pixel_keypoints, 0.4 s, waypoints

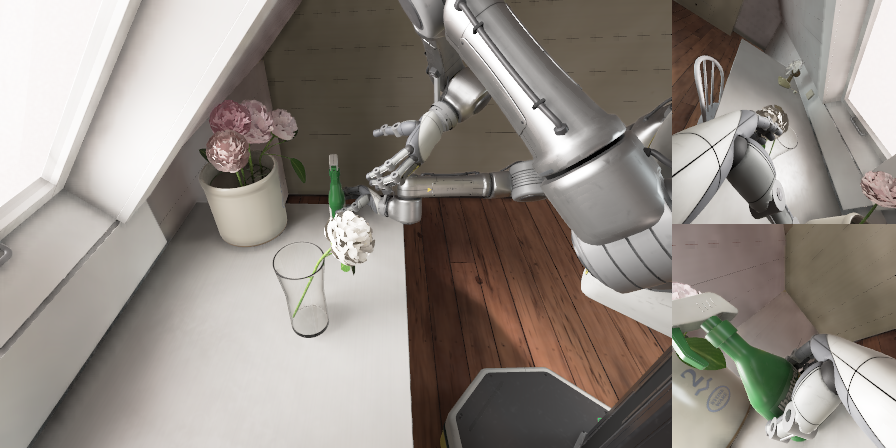R 8 -68 1169, -95 27 16, -5 -64 77, 77, tips 12 9 134, 25 103 137, 7 100 135, -11 100 131. L 81 -151 774, -87 19 45, 10 -84 54, 104, tips 8 19 128, 25 -121 130, 7 -122 130, -11 -122 126. Camera 755, -7 -76 -64

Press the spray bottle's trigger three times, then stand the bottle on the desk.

R544448458506475468507451460t501525497i500493501m500487499r500495500 L585359599540361601537416612t500500500i500500500r500501501
